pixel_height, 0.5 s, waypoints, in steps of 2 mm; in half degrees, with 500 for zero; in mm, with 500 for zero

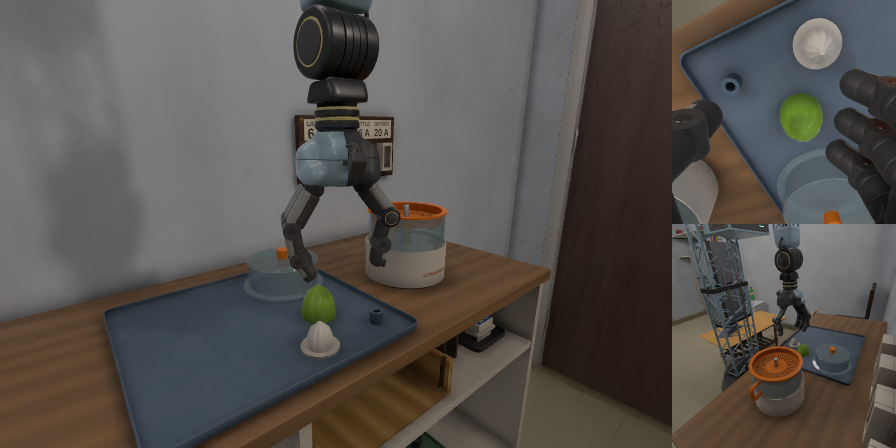R 2 174 480, 0 100 -1, -98 0 -19, 84, tips 0 -58 176, 30 48 178, 0 49 178, -30 47 178. Camera 1100, 0 25 97, 100 1 0

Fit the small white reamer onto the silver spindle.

R320300438502489501487t500509500i500498500m500497500r500498500
